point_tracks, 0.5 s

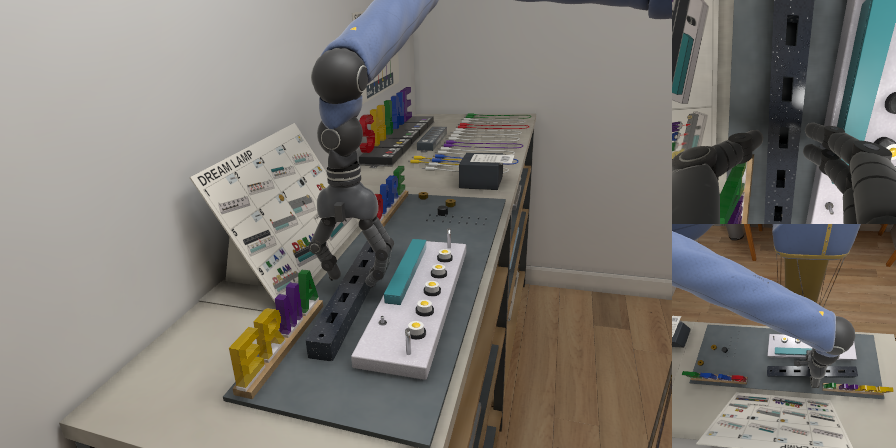R 33 89 996, 10 92 38, 95 3 -32, 53, tips 0 -39 176, 15 37 178, -15 37 178. Base. Camera 1392, -9 -92 -39
0: (346.7, 211.2, 0.950)
1: (334.2, 269.0, 1.008)
2: (371.3, 271.3, 0.985)
3: (0.000, -0.039, 0.176)
4: (0.015, 0.037, 0.178)
5: (-0.015, 0.037, 0.178)
base: (0.000, 0.000, 0.000)

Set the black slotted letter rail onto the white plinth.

0: (347.9, 217.5, 0.954)
1: (335.2, 274.4, 1.012)
2: (371.2, 277.3, 0.989)
3: (0.000, -0.037, 0.176)
4: (0.015, 0.035, 0.178)
5: (-0.015, 0.035, 0.178)
